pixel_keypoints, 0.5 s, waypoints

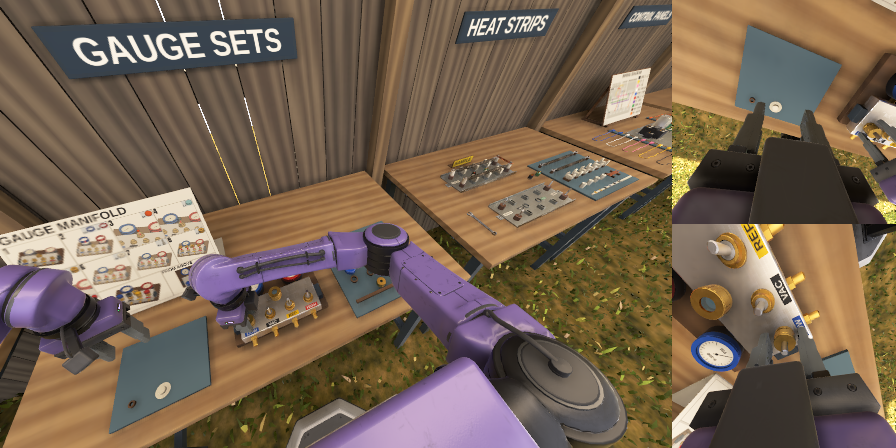R -225 243 571, 0 70 72, 13 71 -69, 36. L -430 245 460, 0 70 72, 82 -41 40, 50. Base. Camera 644, 0 -70 -72

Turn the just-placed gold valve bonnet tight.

R396607500412635479411646522 L244642500 B500500500
